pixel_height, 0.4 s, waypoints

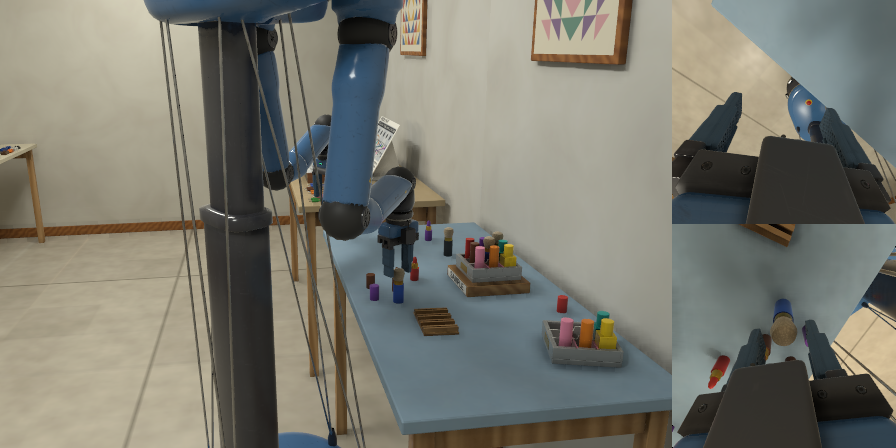R 148 538 1475, -1 100 0, -80 -1 -59, 49. L -33 463 1970, 0 100 0, 62 0 -79, 94. Base. Camera 625, 0 27 96, 100 1 0

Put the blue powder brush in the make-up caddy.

R397270082500500500472 L327195162 B500500500
